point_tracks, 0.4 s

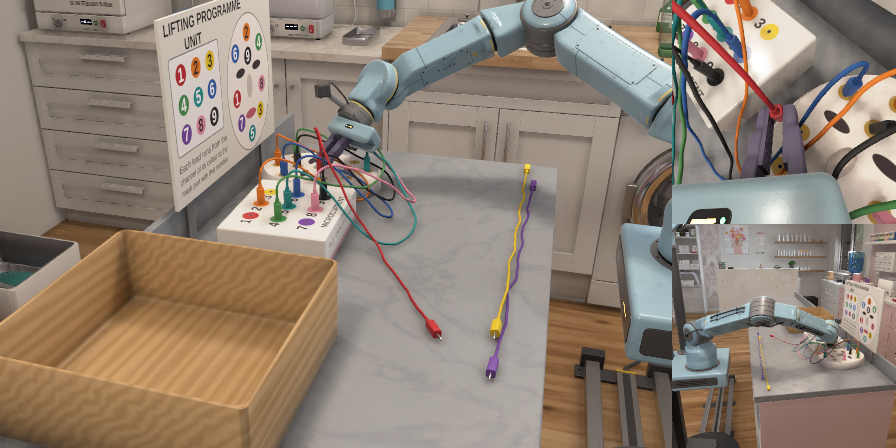R -26 -123 1313, -60 75 -26, -68 -32 66, 11. Base. Camera 554, 0 -90 -44
0: (359.6, 111.2, 1.344)
1: (326.8, 159.3, 1.303)
2: (315.8, 154.9, 1.323)
base: (0.000, 0.000, 0.000)

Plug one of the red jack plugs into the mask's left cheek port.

0: (359.8, 114.7, 1.356)
1: (325.5, 161.6, 1.319)
2: (318.4, 158.8, 1.332)
